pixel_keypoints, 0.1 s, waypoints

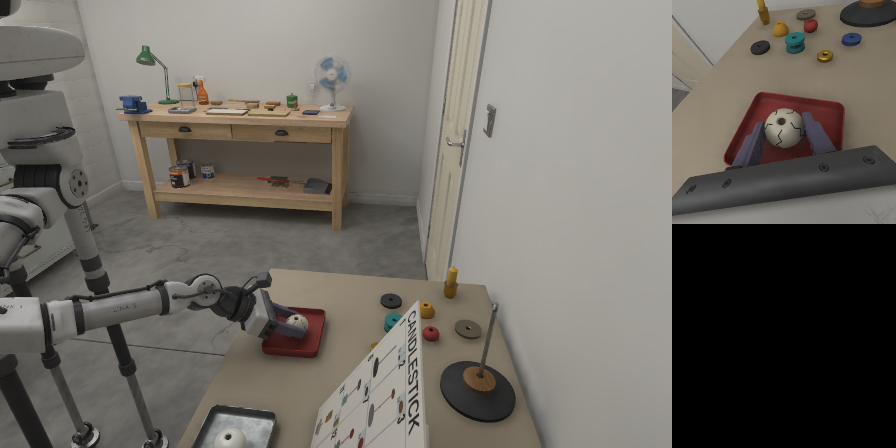R -90 222 871, 77 40 49, 33 41 -85, 50. Base. Camera 617, 0 -90 -44

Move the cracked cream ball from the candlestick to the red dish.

R412625504454632510464669492 B501500500
